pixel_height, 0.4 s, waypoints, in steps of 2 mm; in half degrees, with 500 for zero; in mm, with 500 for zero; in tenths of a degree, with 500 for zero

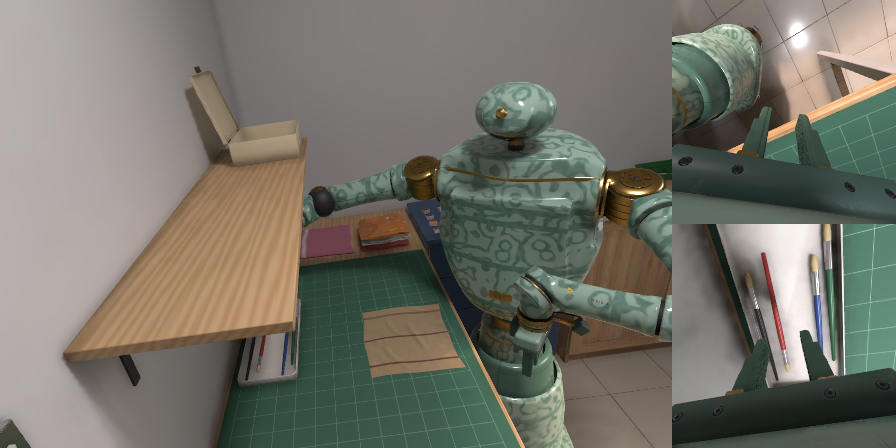R -310 712 933, -9 99 5, 99 8 8, 38. L 341 734 679, 0 100 1, -63 1 -78, 30. Base. Camera 1606, -6 43 90, 99 13 0

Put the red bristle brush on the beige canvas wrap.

R266329422494504490500 L529364436 B500500500
